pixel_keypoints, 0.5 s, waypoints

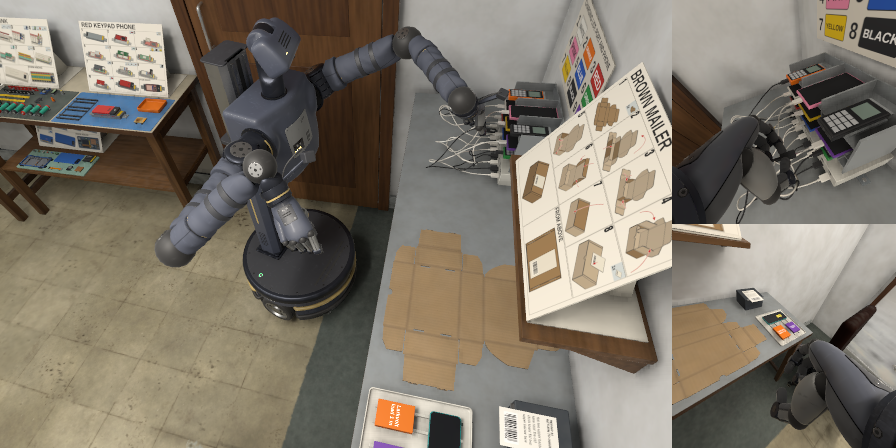R -44 43 958, 38 50 78, 30 73 -62, 13, tips 17 28 106, 17 67 108, 6 43 74, -10 40 66, -22 39 60. L 466 -291 1284, 45 64 62, -23 76 -61, 0, tips 19 -36 106, 19 -56 108, 6 -45 62, -10 -42 56, -22 -42 51. Base. Camera 1804, -6 -63 -77

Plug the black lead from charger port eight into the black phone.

R457487500479517502483536497t500499500i500501499m500500500r500500500l500500500 L652314510659363510658354515t501489495i502511493m500500499r499499500l500500499 B500500500
